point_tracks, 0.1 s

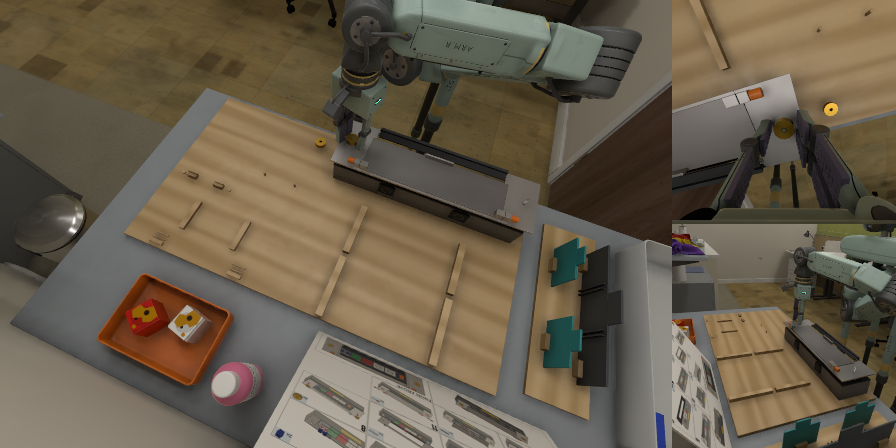R 35 -184 658, -4 42 90, -77 -59 25, 32. Base. Camera 624, 4 -42 -90
0: (357.4, 88.5, 0.549)
1: (361.4, 141.6, 0.652)
2: (342.1, 128.8, 0.664)
base: (0.000, 0.000, 0.000)

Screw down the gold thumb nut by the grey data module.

0: (357.4, 88.6, 0.550)
1: (363.8, 137.4, 0.657)
2: (339.6, 132.8, 0.660)
